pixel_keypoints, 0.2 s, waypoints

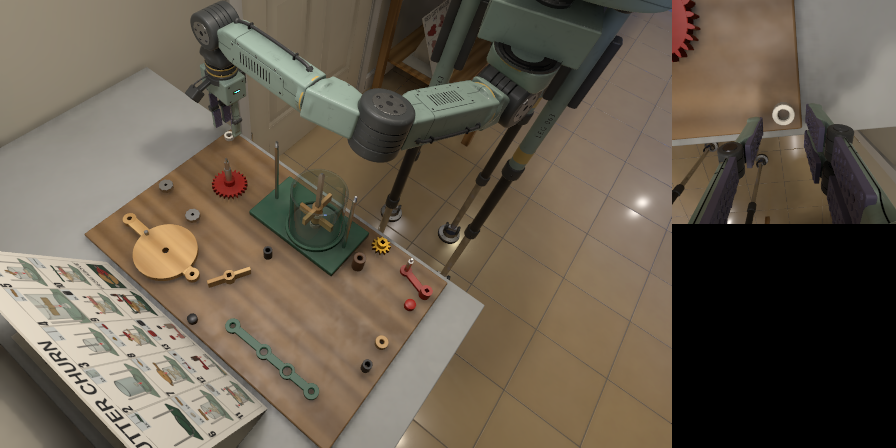R -246 -232 1015, -11 54 84, -71 -63 31, 39. Base. Camera 807, 11 -54 -84

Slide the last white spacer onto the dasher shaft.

R387301520401371518385351517
